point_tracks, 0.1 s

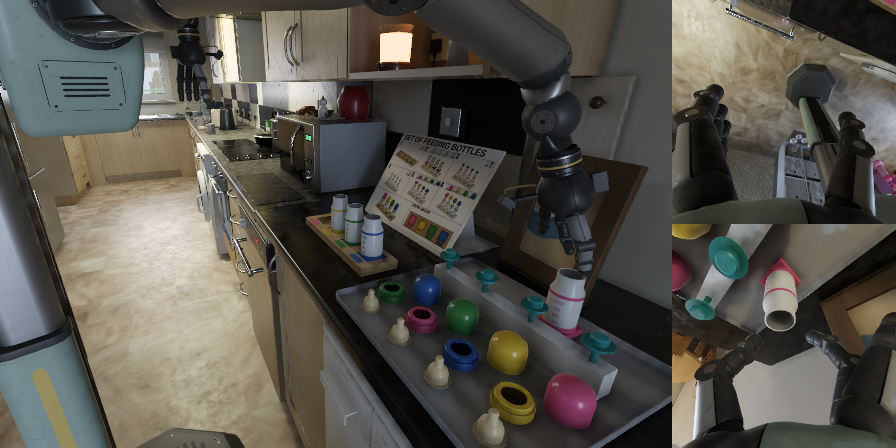R 398 51 583, 33 91 26, 26 -35 90, 51, tips 0 -35 145, 23 103 129, 0 34 146, -23 99 132. L -410 -376 1036, 0 93 37, 63 29 -72, 126, tips 0 76 145, 23 -74 147, 0 -74 147, -23 -74 147. Base. Camera 1331, 0 -93 -37
0: (562.6, 186.0, 0.552)
1: (582.9, 263.2, 0.551)
2: (567.5, 244.9, 0.615)
3: (0.000, -0.035, 0.145)
4: (0.023, 0.103, 0.129)
5: (0.000, 0.034, 0.146)
6: (-0.023, 0.099, 0.132)
10: (189.9, 50.5, 0.991)
11: (205.4, 96.5, 0.984)
12: (188.0, 95.0, 1.089)
13: (0.000, 0.076, 0.145)
14: (0.023, -0.074, 0.147)
15: (0.000, -0.074, 0.147)
16: (-0.023, -0.074, 0.147)
base: (0.000, 0.000, 0.000)

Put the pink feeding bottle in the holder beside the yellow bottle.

0: (561.6, 185.5, 0.552)
1: (582.0, 262.8, 0.550)
2: (566.6, 244.3, 0.615)
3: (0.000, -0.036, 0.145)
4: (0.023, 0.102, 0.129)
5: (0.000, 0.035, 0.146)
6: (-0.023, 0.103, 0.128)
10: (189.8, 50.5, 0.991)
11: (205.2, 96.4, 0.983)
12: (187.8, 95.0, 1.088)
